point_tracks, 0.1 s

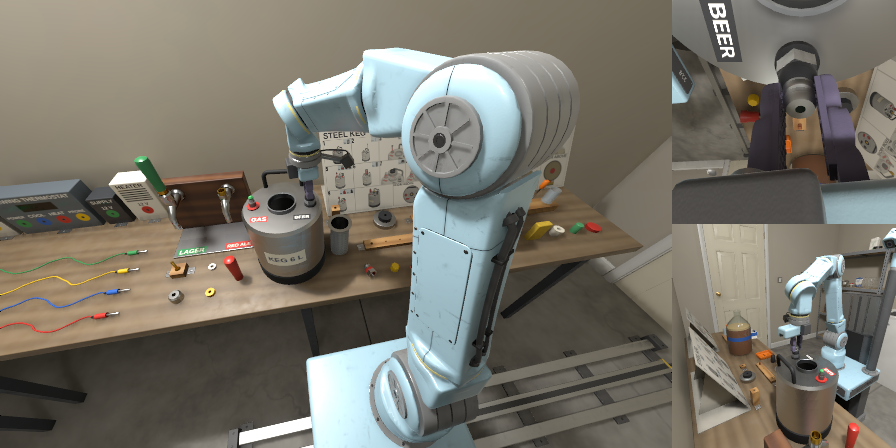R -65 -76 570, 0 68 73, -30 -70 65, 18. Camera 633, 0 -68 -73
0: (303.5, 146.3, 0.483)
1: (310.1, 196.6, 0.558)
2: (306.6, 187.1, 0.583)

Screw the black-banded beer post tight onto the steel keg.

0: (301.5, 146.4, 0.483)
1: (305.8, 194.2, 0.564)
2: (307.5, 188.9, 0.578)
